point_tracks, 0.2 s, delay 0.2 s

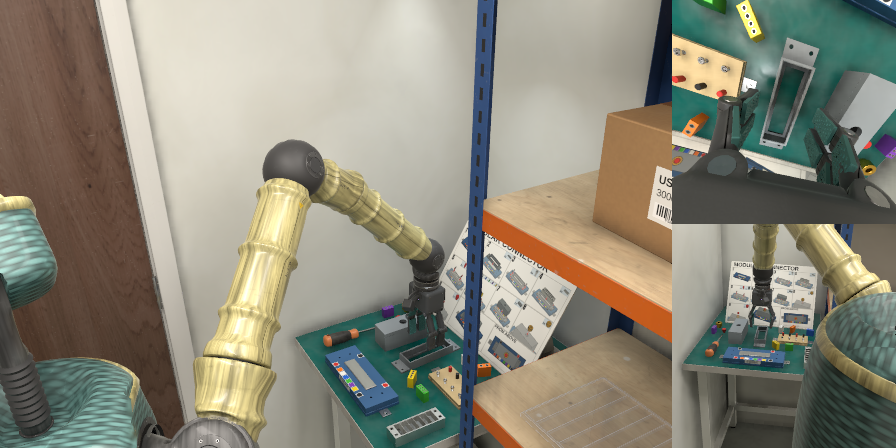R 233 285 1560, 6 90 43, -48 -35 81, 70. Camera 1009, -6 -90 -43
0: (425.2, 293.6, 1.509)
1: (435.6, 342.0, 1.524)
2: (414.8, 324.7, 1.596)

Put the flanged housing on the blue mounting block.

0: (424.9, 303.4, 1.523)
1: (435.3, 351.3, 1.537)
2: (414.7, 334.0, 1.610)
